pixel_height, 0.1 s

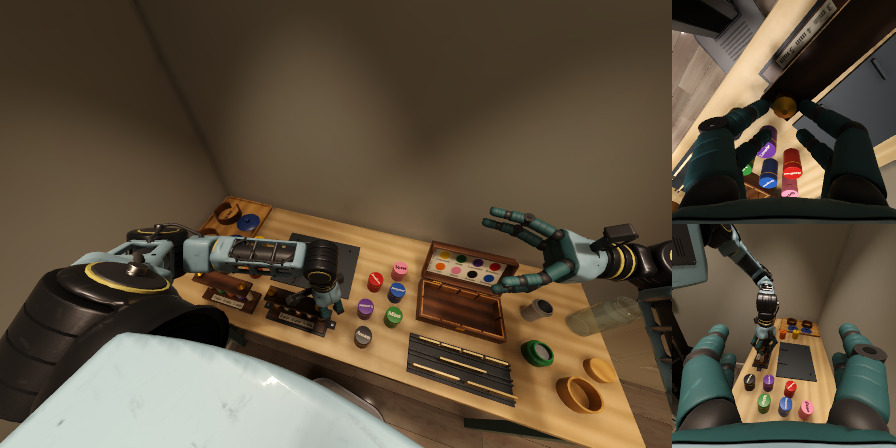R 284 337 218, -97 12 22, 20 -15 97, 112, tips 19 -66 131, 19 66 131, -19 66 131, -19 -66 131. L -28 619 227, 0 100 0, -45 0 90, 30, tips 19 23 131, 19 -23 131, -19 -22 131, -19 22 131. Base. Camera 747, 0 78 63, 100 0 0

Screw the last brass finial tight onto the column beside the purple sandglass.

R498248410500500500500 L321299128500420500499t500500500i500500500m500500500r500500500 B500500500
